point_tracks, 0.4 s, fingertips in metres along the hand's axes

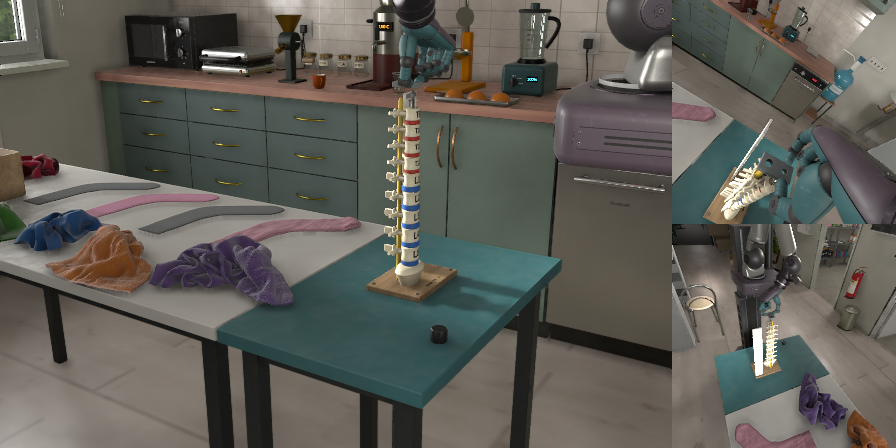R 134 -231 1298, -9 92 38, 56 -27 79, 10, tips 18 29 106, 18 63 108, 6 45 63, -10 42 56, -22 42 50. Base. Camera 561, -1 -95 -32
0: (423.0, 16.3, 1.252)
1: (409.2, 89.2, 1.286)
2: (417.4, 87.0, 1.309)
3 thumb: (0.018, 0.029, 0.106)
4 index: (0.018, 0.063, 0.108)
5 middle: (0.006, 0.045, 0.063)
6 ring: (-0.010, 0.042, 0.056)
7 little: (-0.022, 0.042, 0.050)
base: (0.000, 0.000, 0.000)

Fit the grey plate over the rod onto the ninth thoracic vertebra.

0: (423.1, 19.4, 1.252)
1: (410.7, 91.9, 1.290)
2: (416.3, 90.4, 1.305)
3 thumb: (0.018, 0.034, 0.104)
4 index: (0.019, 0.057, 0.105)
6 ring: (-0.011, 0.043, 0.056)
7 little: (-0.021, 0.041, 0.051)
